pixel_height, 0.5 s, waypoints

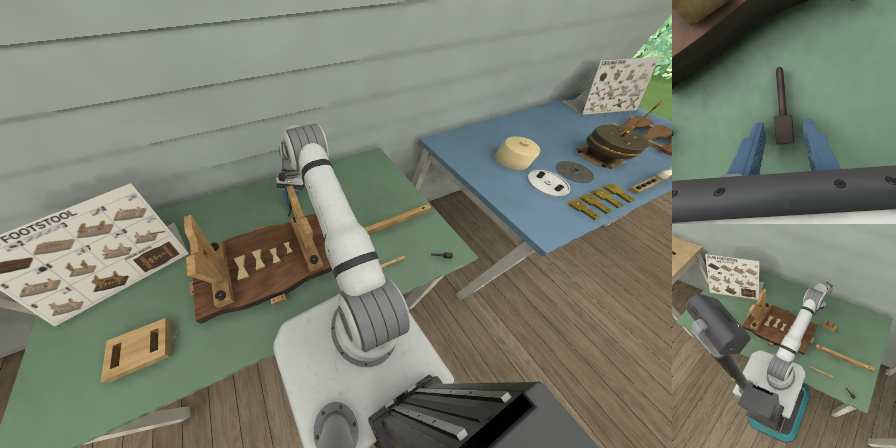R -197 756 663, -5 91 -41, -99 0 11, 38. Base. Camera 777, 0 81 59, 100 0 0

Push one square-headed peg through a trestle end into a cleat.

R291202019500500500462
